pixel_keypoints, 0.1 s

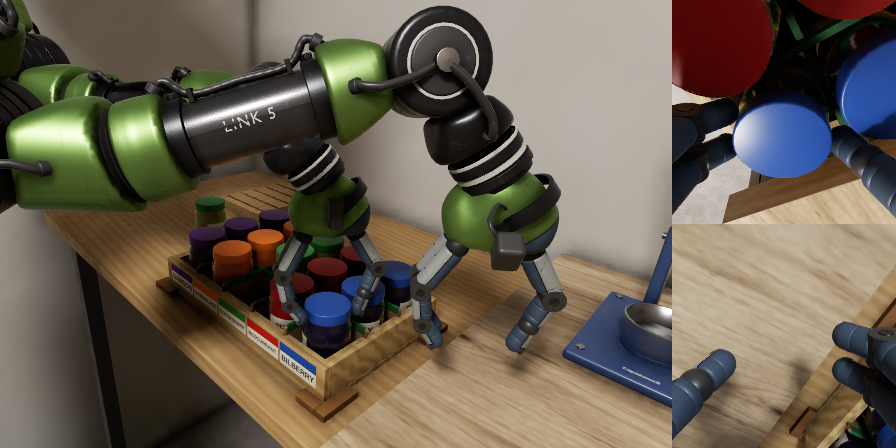R 127 98 412, -5 92 38, -99 -11 12, 56, tips 0 -37 146, 12 36 146, -12 36 146. L -9 95 526, -2 97 23, 98 -3 19, 52, tips 0 35 145, 12 -34 147, -12 -34 147. Base. Camera 380, 5 -92 -38

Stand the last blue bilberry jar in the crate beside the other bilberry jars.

R662474500682666499592648501t500500500i500501500m500500500 L493449490523600491459606489t500501500i500497500m500497500 B500500500
